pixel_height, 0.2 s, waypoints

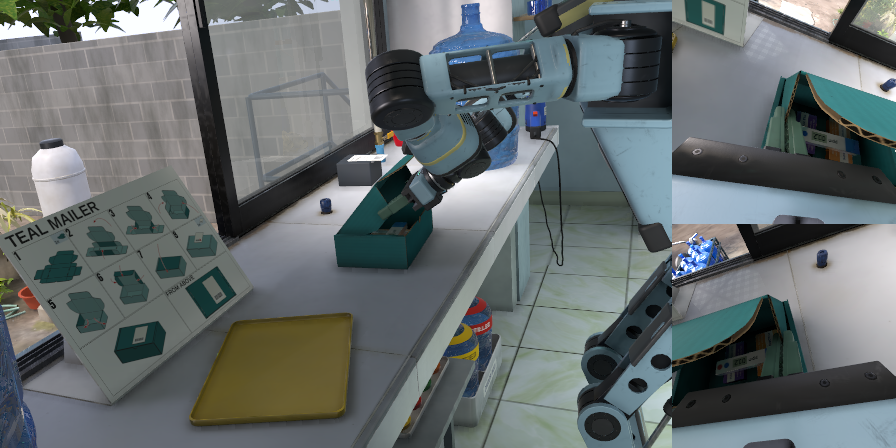R 134 400 1459, -77 55 31, 40 5 92, 2. L 56 403 1268, -79 55 27, 30 -4 95, 2. Base. Camera 524, -4 31 95, 99 11 0

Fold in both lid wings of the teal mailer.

R415188109504499512498 L389218104504501514498 B501501500
